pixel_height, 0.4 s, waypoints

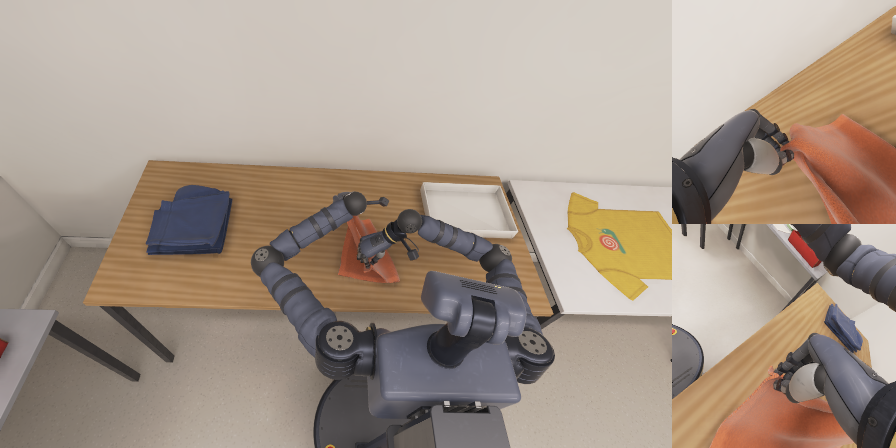R 177 1003 586, 0 100 0, -97 0 -22, 1, tips 13 33 125, 21 50 125, 2 50 126, -13 47 122, -27 49 109. L 108 988 782, -1 100 2, 16 2 -99, 0, tips 17 -42 124, 19 -58 126, 2 -49 126, -13 -47 122, -28 -49 109. Base. Camera 1152, 5 80 60, 100 -7 0

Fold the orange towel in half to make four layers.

R367263149500500500499t507543478i496476488m503489494r500500500l500500500 Lt504465479i502488500m504511494r500499500l500499500 B500500500
